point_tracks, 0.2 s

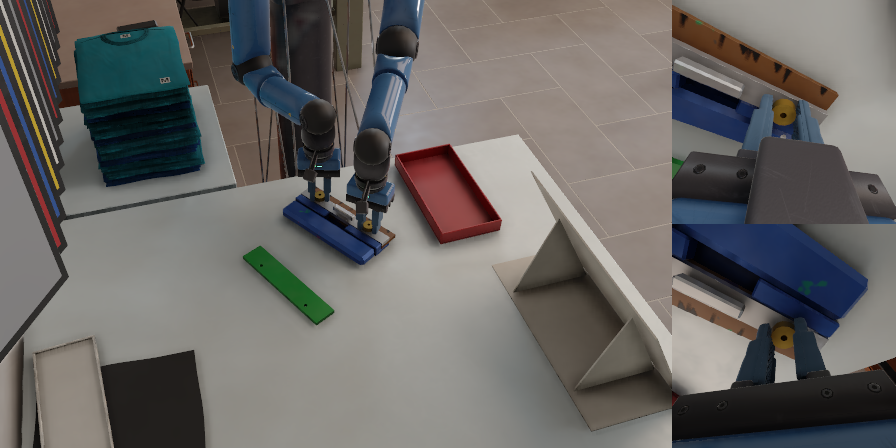R -38 -70 1691, 0 71 71, -100 -1 1, 23. L 74 1 1622, 0 71 71, 91 29 -30, 25. Camera 1186, 0 -71 -70
0: (317.9, 153.5, 1.606)
1: (328.0, 193.3, 1.691)
2: (309.6, 193.1, 1.691)
10: (369.8, 183.6, 1.537)
11: (377.2, 226.3, 1.615)
12: (358.9, 220.4, 1.629)

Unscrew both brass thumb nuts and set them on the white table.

0: (317.9, 153.7, 1.608)
1: (326.0, 193.3, 1.693)
2: (311.6, 193.5, 1.692)
10: (369.9, 183.3, 1.537)
11: (375.2, 225.3, 1.617)
12: (361.1, 221.1, 1.626)
